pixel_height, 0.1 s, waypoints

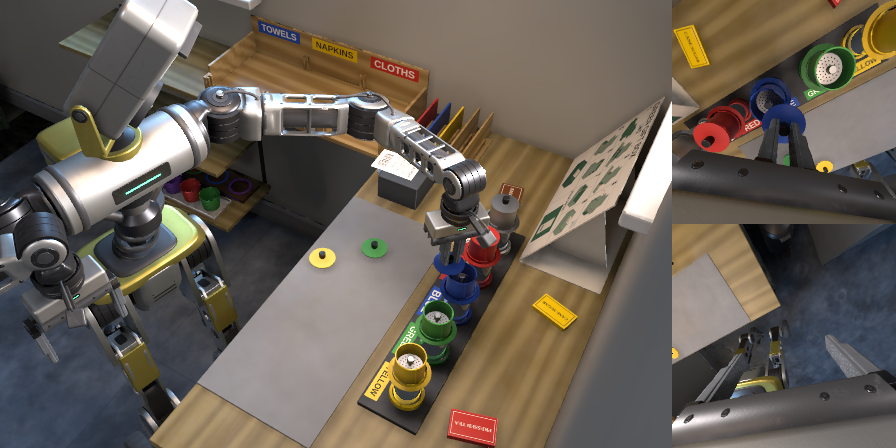R -402 860 594, 0 100 0, -72 0 -69, 110. L 211 1008 863, -1 100 0, -96 -1 -27, 14. Base. Camera 1209, -1 73 69, 100 2 0

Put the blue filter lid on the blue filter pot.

R086330348 L464258195500499499495 B500500500
